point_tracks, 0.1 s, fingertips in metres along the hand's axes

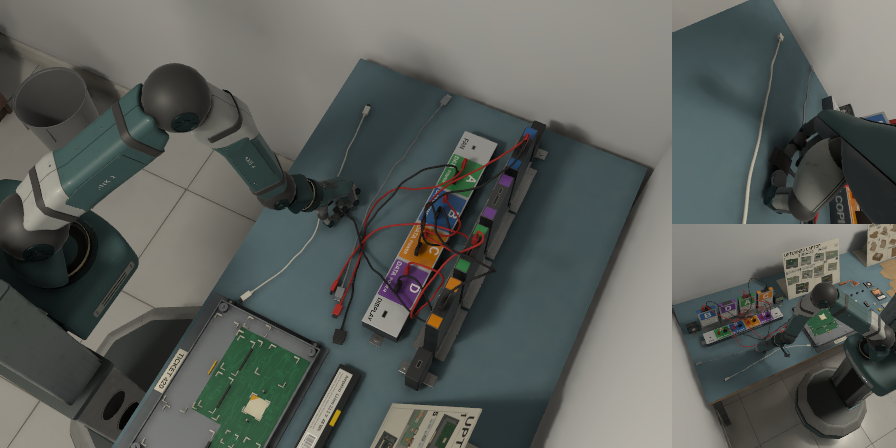R 18 -18 1613, 28 61 74, 73 -64 25, 9, tips 17 29 106, 18 63 107, 6 44 67. Base. Camera 1431, -7 -44 -89
0: (327.4, 177.2, 1.524)
1: (338.7, 219.1, 1.609)
2: (348.8, 210.1, 1.617)
3 thumb: (0.017, 0.029, 0.106)
4 index: (0.018, 0.063, 0.107)
5 middle: (0.006, 0.044, 0.067)
base: (0.000, 0.000, 0.000)

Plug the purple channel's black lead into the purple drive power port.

0: (332.2, 179.8, 1.519)
1: (338.5, 218.9, 1.611)
2: (348.6, 211.9, 1.616)
3 thumb: (0.017, 0.031, 0.105)
4 index: (0.017, 0.062, 0.107)
5 middle: (0.006, 0.044, 0.068)
